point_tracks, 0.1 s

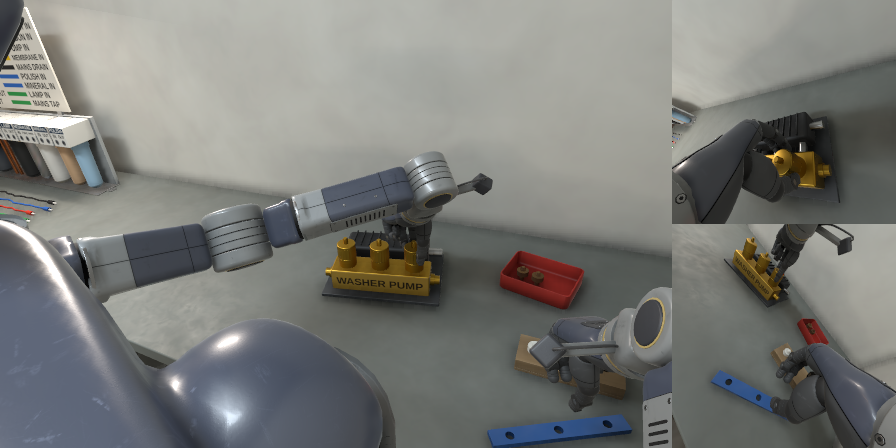R 300 210 561, 11 85 51, 0 -52 86, 28, tips 15 26 125, 24 68 126, 7 69 126, -10 41 66, -22 39 59. L 152 55 846, 11 85 51, 21 48 -85, 32, tips 19 -23 124, 24 -71 126, 7 -71 125, -10 -43 56, -22 -42 51. Base. Camera 594, -11 -85 -51
0: (584.9, 317.2, 0.499)
1: (576.0, 401.9, 0.541)
2: (559.1, 371.0, 0.582)
3: (0.015, 0.026, 0.125)
4: (0.024, 0.068, 0.126)
5: (0.007, 0.069, 0.126)
6: (-0.010, 0.041, 0.066)
7: (-0.022, 0.039, 0.059)
10: (412.1, 196.7, 0.785)
11: (418.0, 258.6, 0.824)
12: (408.4, 244.1, 0.868)
13: (0.019, -0.023, 0.124)
14: (0.024, -0.071, 0.126)
15: (0.007, -0.071, 0.125)
16: (-0.010, -0.043, 0.056)
17: (-0.022, -0.042, 0.051)
base: (0.000, 0.000, 0.000)

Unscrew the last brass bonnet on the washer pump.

0: (584.8, 317.1, 0.499)
1: (576.0, 401.9, 0.541)
2: (559.1, 370.9, 0.582)
4: (0.024, 0.068, 0.125)
7: (-0.021, 0.039, 0.059)
10: (412.1, 197.3, 0.785)
11: (417.5, 260.0, 0.822)
12: (408.8, 243.8, 0.871)
13: (0.018, -0.021, 0.124)
14: (0.024, -0.073, 0.126)
15: (0.007, -0.074, 0.125)
16: (-0.010, -0.044, 0.056)
17: (-0.021, -0.042, 0.051)
